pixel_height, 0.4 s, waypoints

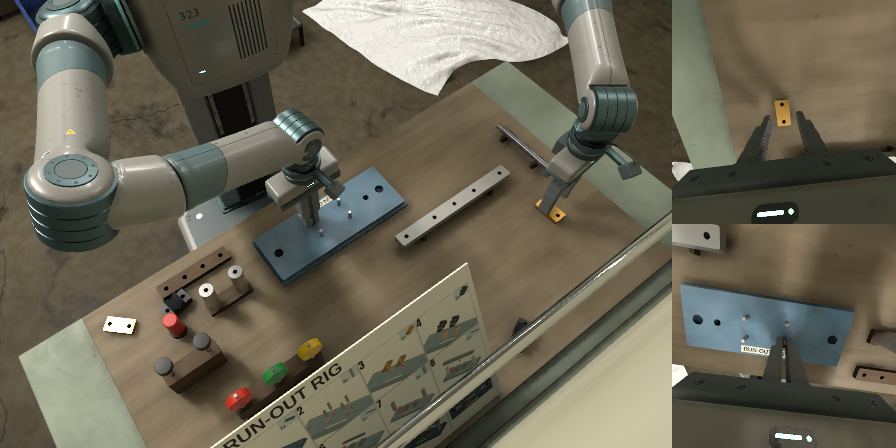R -85 927 548, 1 100 1, -81 1 -59, 7. L 401 918 577, -1 100 0, -76 -1 -65, 46. Base. Camera 977, -3 87 50, 100 4 0

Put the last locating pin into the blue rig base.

R307218047499500501493 L553198059500500500500 B500500500
